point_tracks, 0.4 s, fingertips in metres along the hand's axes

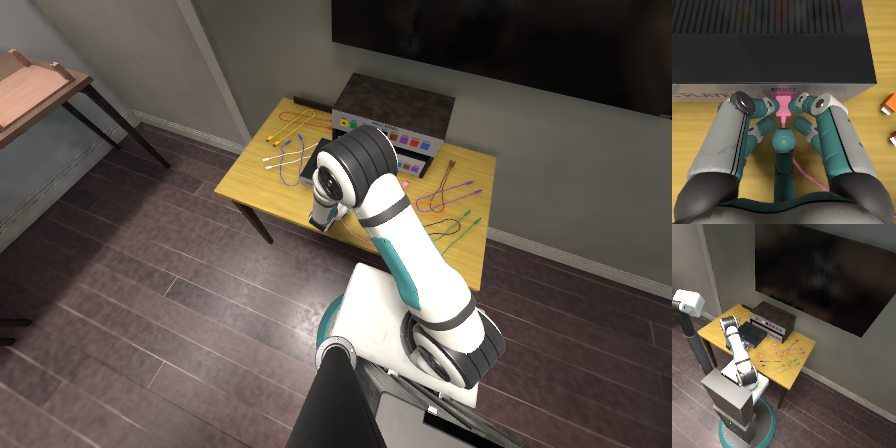R 20 -97 968, 26 -32 91, 34 91 22, 27, tips 0 -23 147, 21 -7 147, 12 17 146, 12 -17 93, -20 -6 147. Base. Camera 1637, 0 -42 -91
0: (332.0, 207.6, 0.858)
1: (337.8, 195.4, 0.962)
2: (341.4, 205.5, 0.973)
3 thumb: (0.000, -0.023, 0.147)
4 index: (0.021, -0.007, 0.147)
5 middle: (0.012, 0.017, 0.146)
6 ring: (0.012, -0.017, 0.093)
7 little: (-0.020, -0.006, 0.147)
base: (0.000, 0.000, 0.000)

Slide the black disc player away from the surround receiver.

0: (331.9, 203.8, 0.832)
1: (337.9, 191.6, 0.936)
2: (341.6, 202.1, 0.946)
6 ring: (0.012, -0.017, 0.094)
7 little: (-0.020, -0.007, 0.146)
